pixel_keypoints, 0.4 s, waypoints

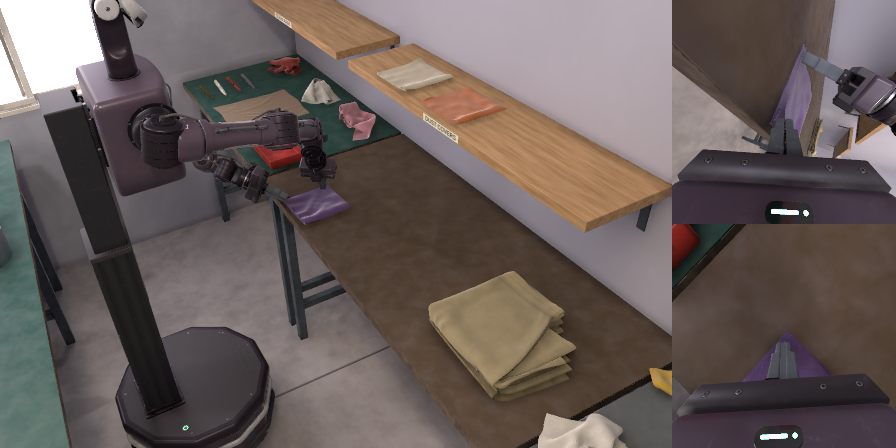R -44 -129 2129, 14 52 84, 97 8 -22, 0. L -170 -87 2081, 91 42 2, 33 -69 -64, 1. Base. Camera 1176, -7 -80 -59

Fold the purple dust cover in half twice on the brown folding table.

R480408500482440501490441499 L414434501448452499445463504 B500500500
